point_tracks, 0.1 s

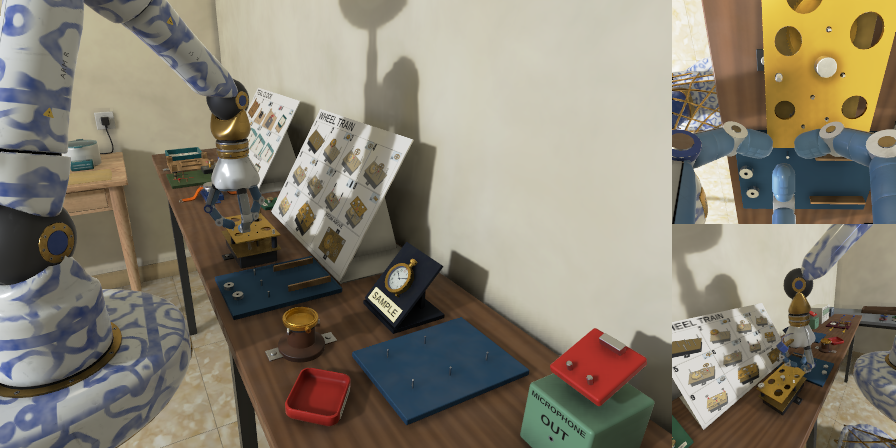R -191 9 910, 1 92 38, 100 2 -6, 21, tips 0 -18 132, 16 9 132, -16 9 132. Base. Camera 1303, -1 -92 -38
0: (233.9, 169.3, 0.864)
1: (229.5, 227.1, 0.911)
2: (249.5, 227.5, 0.909)
3: (0.000, -0.018, 0.132)
4: (0.016, 0.009, 0.132)
5: (-0.016, 0.009, 0.132)
base: (0.000, 0.000, 0.000)

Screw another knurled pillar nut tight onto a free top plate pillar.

0: (230.8, 172.6, 0.844)
1: (225.7, 233.0, 0.885)
2: (247.2, 230.8, 0.894)
3: (0.000, -0.019, 0.132)
5: (-0.016, 0.009, 0.133)
